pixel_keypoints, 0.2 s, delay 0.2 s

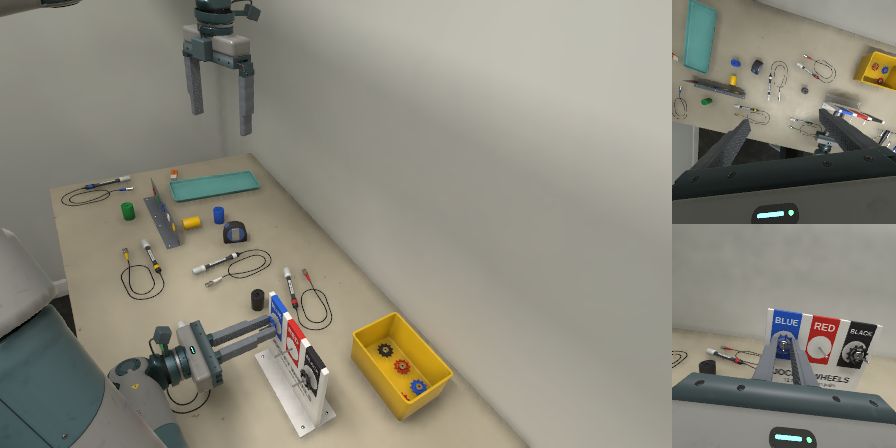R -147 218 822, 83 -25 50, 55 55 -63, 24. L -240 -221 812, -12 79 60, 83 41 -37, 128. Base. Camera 830, 12 -79 -60

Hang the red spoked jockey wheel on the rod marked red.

R360687468415639471423662470 L381251500 B500500500
